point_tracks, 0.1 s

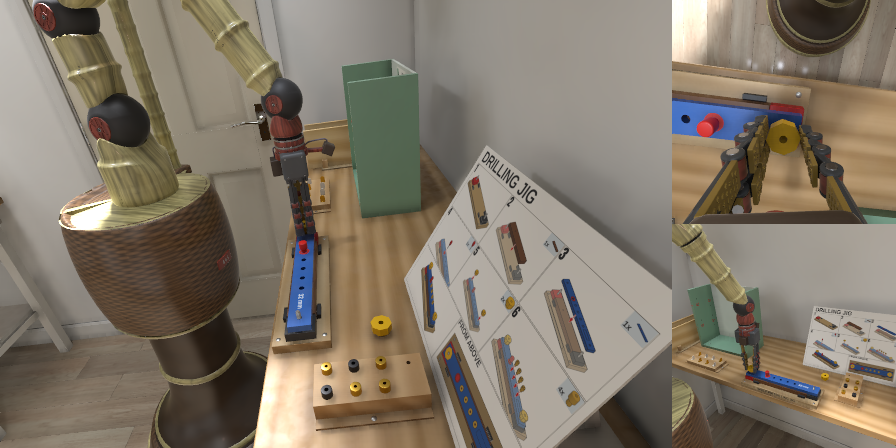R -75 -4 895, 11 87 48, -20 -45 87, 33. Base. Camera 488, -12 -87 -47
0: (294.1, 173.0, 0.838)
1: (304.1, 226.4, 0.872)
2: (301.2, 216.2, 0.918)
base: (0.000, 0.000, 0.000)

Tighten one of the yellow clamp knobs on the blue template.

0: (294.0, 173.3, 0.838)
1: (300.6, 228.1, 0.868)
2: (304.4, 215.0, 0.923)
